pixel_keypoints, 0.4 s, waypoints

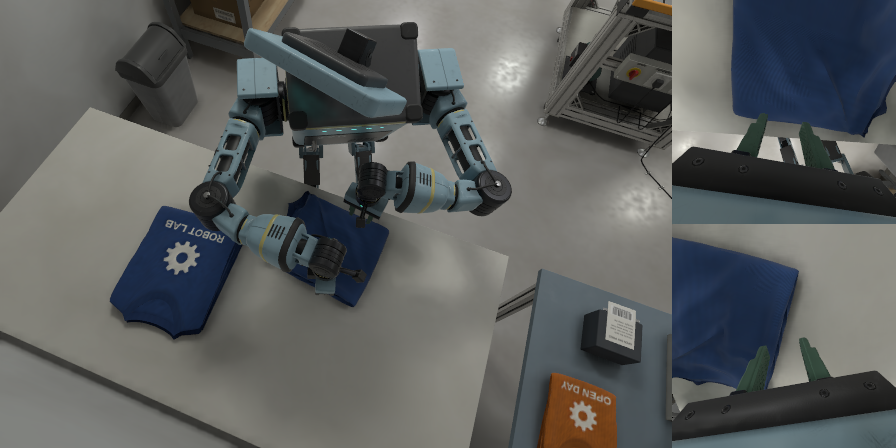R -32 156 1076, -7 39 92, -2 92 -39, 42. L 73 -25 1168, -8 39 92, -88 -45 12, 45. Base. Camera 1159, 4 -42 -91

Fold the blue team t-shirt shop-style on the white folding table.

R507574503497574501506606507 L545466502526484500545500503
